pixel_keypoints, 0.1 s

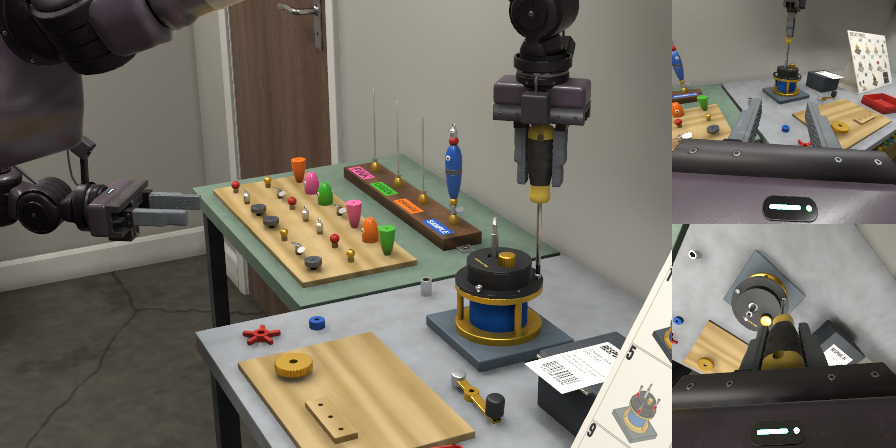R 256 -62 1403, 4 93 36, 93 10 -36, 33. L -207 -19 1542, 98 3 -20, -20 37 -91, 49. Base. Camera 693, -4 -93 -36

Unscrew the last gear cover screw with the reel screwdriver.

R706289500695429493710429508 L269473500342491500358464500 B500500500
